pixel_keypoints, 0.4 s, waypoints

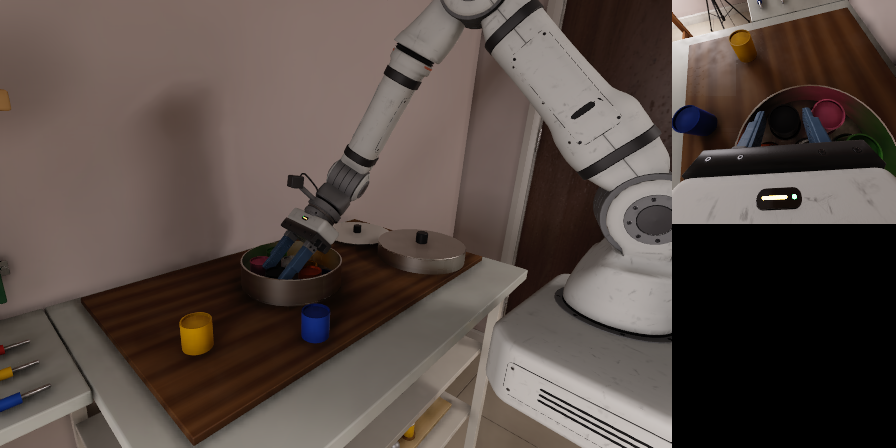R -108 86 694, -59 78 -21, -60 -26 76, 53. Camera 357, 4 -95 -30

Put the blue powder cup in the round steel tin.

R481475485451559488433542483
